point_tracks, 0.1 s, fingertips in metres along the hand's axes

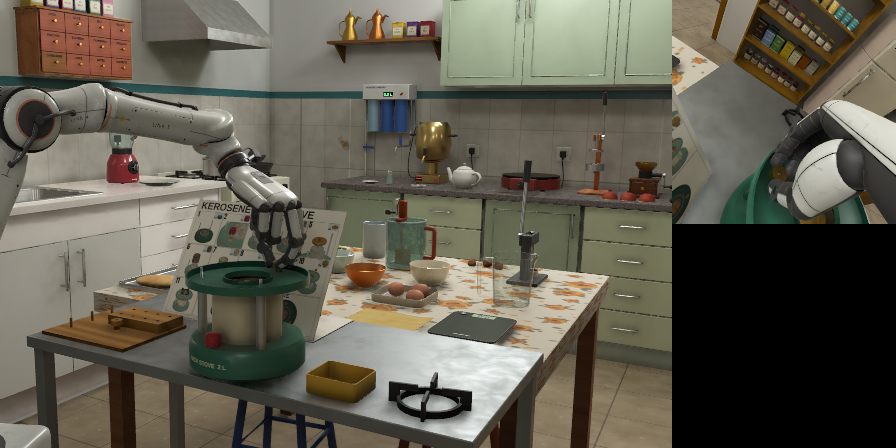R -117 70 1424, 4 99 14, 84 4 -53, 14, tips 21 49 175, 33 86 177, 8 82 176, -14 60 80, -31 60 72. Base. Camera 483, 1 -99 -15
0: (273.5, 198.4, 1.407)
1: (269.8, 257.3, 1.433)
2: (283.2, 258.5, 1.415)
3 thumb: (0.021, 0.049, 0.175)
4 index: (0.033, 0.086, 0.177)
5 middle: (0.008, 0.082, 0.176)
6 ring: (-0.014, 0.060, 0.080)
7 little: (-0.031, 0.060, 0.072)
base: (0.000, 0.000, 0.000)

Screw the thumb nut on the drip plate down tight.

0: (274.9, 198.8, 1.408)
1: (273.6, 257.8, 1.430)
2: (280.6, 258.9, 1.417)
3 thumb: (0.024, 0.073, 0.166)
4 index: (0.031, 0.074, 0.173)
5 middle: (0.008, 0.073, 0.172)
6 ring: (-0.015, 0.060, 0.080)
7 little: (-0.031, 0.059, 0.072)
